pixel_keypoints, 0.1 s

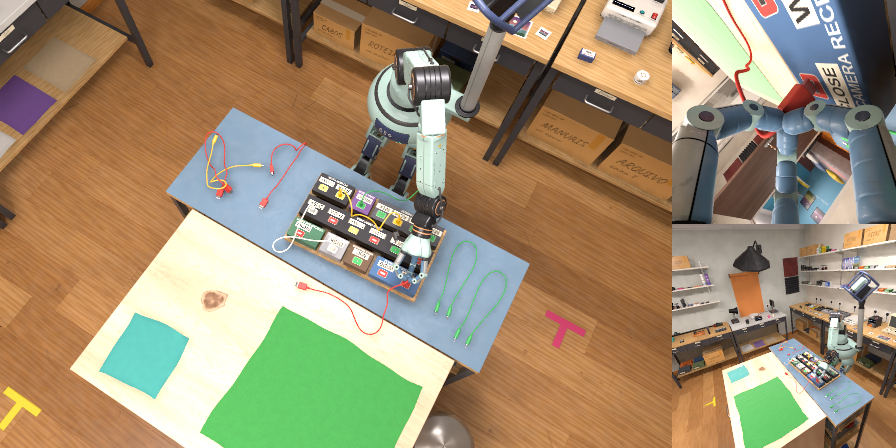R 220 176 1595, -24 94 23, 95 18 26, 0, tips 0 -8 134, 6 3 131, -6 7 135. Base. Camera 1626, 2 -38 -92

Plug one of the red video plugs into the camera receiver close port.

R579531507565583507571585507t500513490i489494491m517487484 B500500500
